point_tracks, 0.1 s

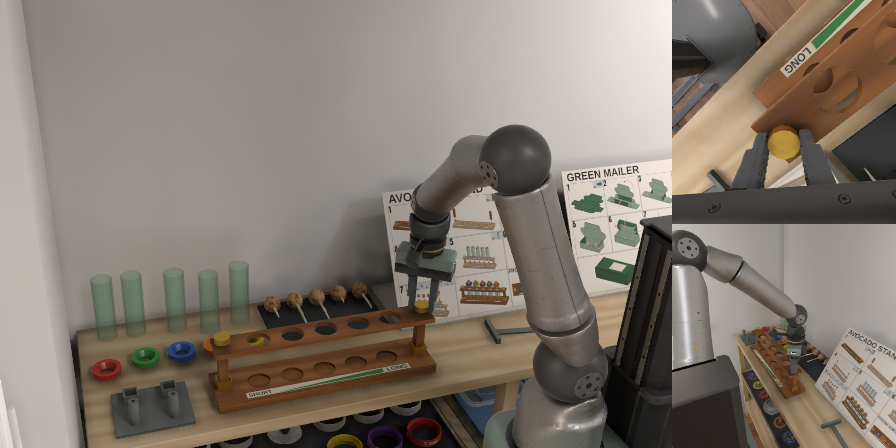R 170 157 1582, -3 89 45, -95 -17 26, 29. Base. Camera 985, 3 -89 -45
0: (426.0, 249.3, 1.528)
1: (433.0, 304.9, 1.575)
2: (408.8, 300.1, 1.588)
base: (0.000, 0.000, 0.000)

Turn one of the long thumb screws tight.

0: (426.0, 249.3, 1.528)
1: (430.4, 306.1, 1.571)
2: (411.4, 299.0, 1.592)
